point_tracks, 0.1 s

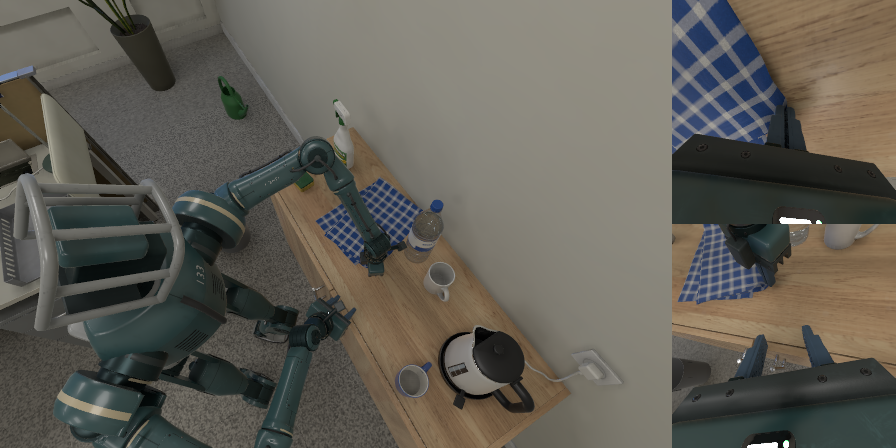R 24 242 963, 48 -16 86, 78 54 -33, 50. L 125 144 1104, 4 41 91, 5 91 -41, 2. Camera 1855, -3 -48 -88
0: (322.5, 321.7, 0.859)
1: (334.1, 297.5, 0.975)
2: (352.5, 312.0, 0.952)
10: (374.1, 254.1, 0.995)
11: (372.1, 268.6, 1.099)
12: (371.5, 262.3, 1.109)

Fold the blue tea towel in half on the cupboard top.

0: (322.6, 321.7, 0.859)
1: (334.2, 297.5, 0.974)
2: (352.6, 312.1, 0.952)
10: (374.1, 252.4, 0.985)
11: (372.2, 267.4, 1.090)
12: (371.5, 260.7, 1.100)
